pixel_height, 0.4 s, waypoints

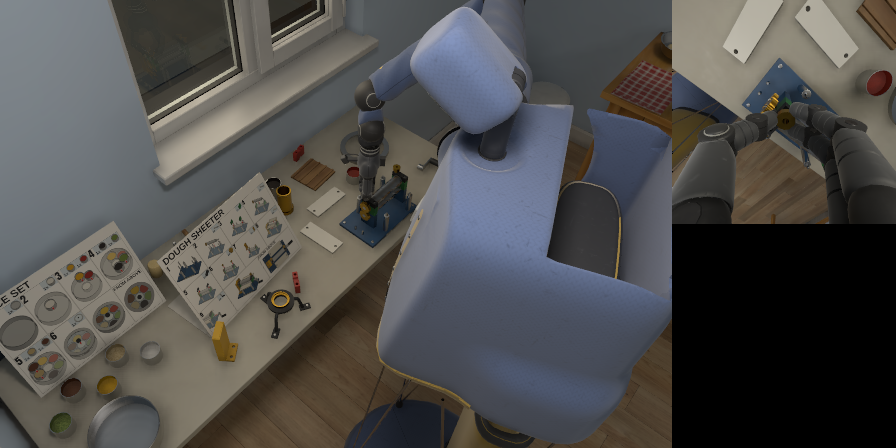R 102 1363 1278, -1 100 0, 7 0 100, 13, tips 0 -19 176, 15 16 177, -15 16 177. Base. Camera 1523, 0 77 64, 100 0 0

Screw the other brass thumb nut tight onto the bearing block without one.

R365190161500578500487t500507497i500496498m500496499 B500500500
